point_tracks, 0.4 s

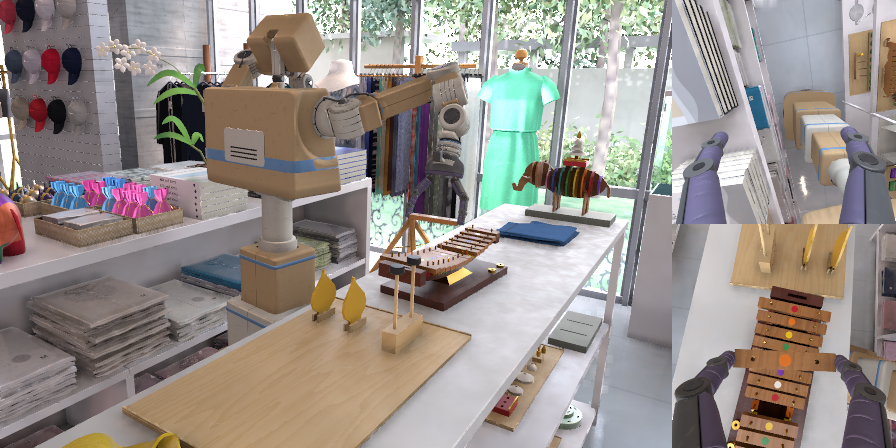R 234 -21 1299, -22 97 -11, -86 -14 48, 112, tips 0 -63 147, 0 65 148. L -131 -297 2098, -1 97 25, 72 18 -67, 126, tips 0 75 146, 0 -74 147. Base. Camera 498, 1 -97 -25
0: (444.2, 165.6, 1.312)
1: (461.4, 218.0, 1.267)
2: (408.2, 210.5, 1.331)
3: (0.000, -0.063, 0.147)
4: (0.000, 0.065, 0.148)
10: (300.6, 113.3, 2.067)
11: (314.1, 147.0, 2.049)
12: (288.0, 143.6, 2.146)
13: (0.000, 0.075, 0.146)
14: (0.000, -0.074, 0.147)
base: (0.000, 0.000, 0.000)

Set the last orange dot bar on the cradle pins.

0: (465.0, 180.1, 1.377)
1: (475.7, 230.3, 1.333)
2: (432.4, 222.4, 1.402)
3: (0.000, -0.049, 0.149)
4: (0.000, 0.043, 0.151)
10: (300.7, 113.3, 2.068)
11: (314.1, 147.0, 2.049)
12: (288.1, 143.6, 2.146)
